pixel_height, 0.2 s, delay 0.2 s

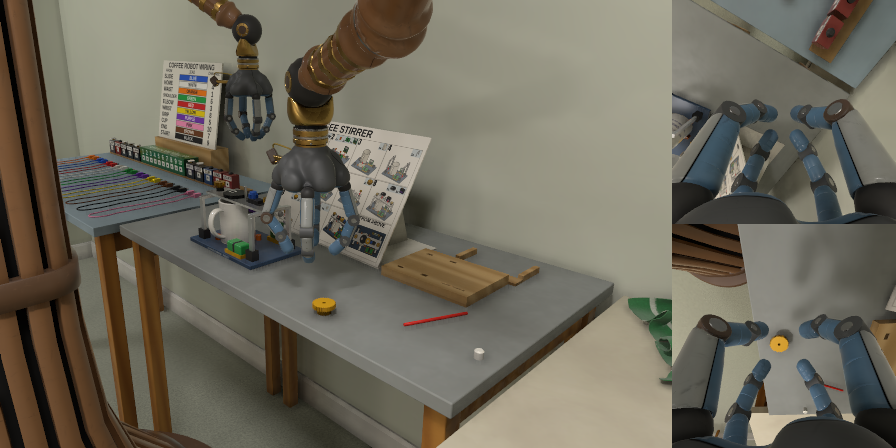R -42 339 916, 0 100 0, 100 0 -5, 62, tips 0 -41 179, 41 0 179, 0 40 179, -41 0 179. L -245 245 1581, -1 100 0, -46 -1 89, 32, tips 0 26 179, 25 0 179, 0 -26 179, -25 0 178. Base. Camera 452, 0 31 95, 100 -1 0

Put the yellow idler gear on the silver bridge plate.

R322281060500500500501t500501500i500500500m500501500r501500500 L250133208500500500501t500500500i500500500m500500500r500500500 B500500500
